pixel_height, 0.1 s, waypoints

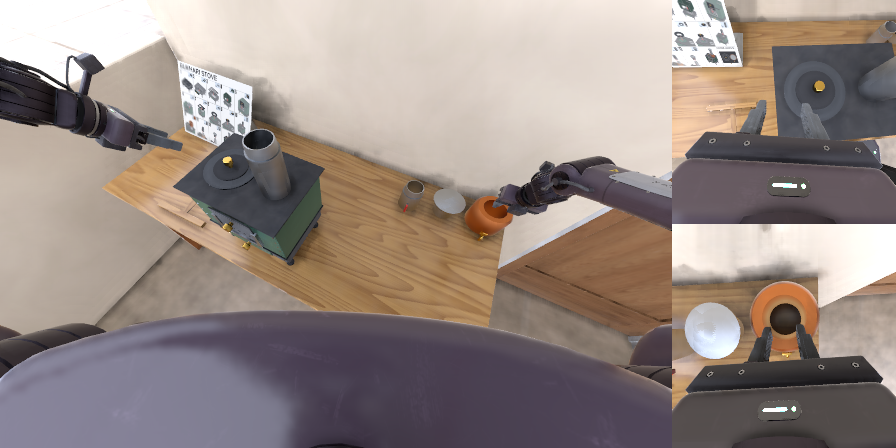R 556 614 423, 18 91 37, 90 0 -43, 34. L -393 355 432, 37 79 50, 81 0 -59, 50. Base. Camera 754, 0 87 50, 100 0 0

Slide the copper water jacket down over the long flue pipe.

R496208110500500500501 L167139400500500500500 B500500500
